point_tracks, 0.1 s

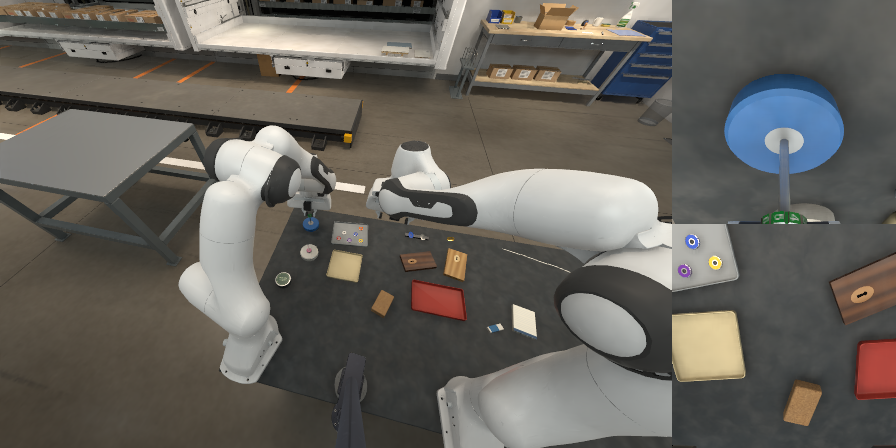R 200 -21 813, 0 64 77, 96 22 -18, 80. L -124 -49 1108, -4 84 54, 99 9 -7, 21. Camera 908, 0 -64 -77
0: (400.0, 191.4, 0.721)
1: (378.3, 213.9, 0.822)
2: (407.2, 220.1, 0.804)
10: (308.0, 189.5, 1.043)
11: (312.9, 213.1, 1.106)
12: (304.5, 212.4, 1.109)

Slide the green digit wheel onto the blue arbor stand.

10: (308.6, 189.8, 1.044)
11: (310.9, 213.3, 1.108)
12: (306.8, 212.8, 1.110)
